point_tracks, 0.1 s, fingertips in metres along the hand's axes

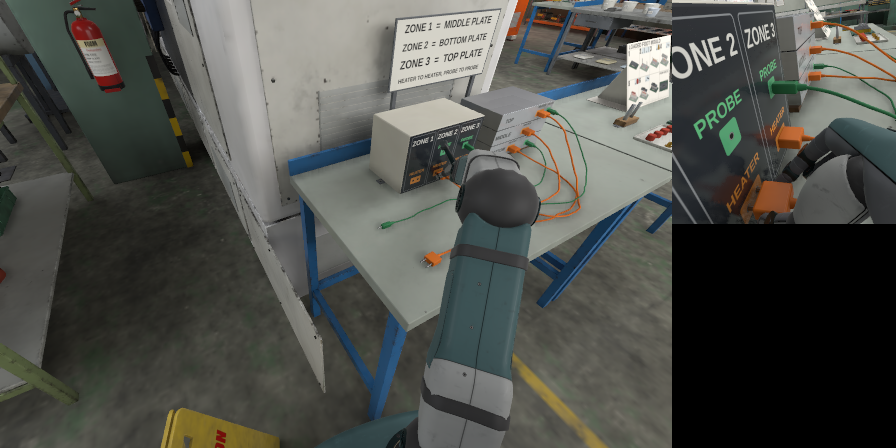R 348 -159 971, -35 6 93, 90 -25 36, 14, tips 13 27 124, 16 67 125, 6 45 63. Base. Head -15 42. Camera 575, 0 -74 -67
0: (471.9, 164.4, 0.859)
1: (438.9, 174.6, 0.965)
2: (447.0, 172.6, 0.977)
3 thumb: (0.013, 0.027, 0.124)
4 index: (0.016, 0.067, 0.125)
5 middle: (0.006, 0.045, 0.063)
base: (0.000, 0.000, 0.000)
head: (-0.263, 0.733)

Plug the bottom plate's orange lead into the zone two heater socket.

0: (469.4, 163.1, 0.864)
1: (438.5, 173.0, 0.972)
2: (443.3, 171.8, 0.980)
3 thumb: (0.021, 0.066, 0.106)
4 index: (0.022, 0.028, 0.106)
5 middle: (0.006, 0.046, 0.063)
head: (-0.262, 0.730)
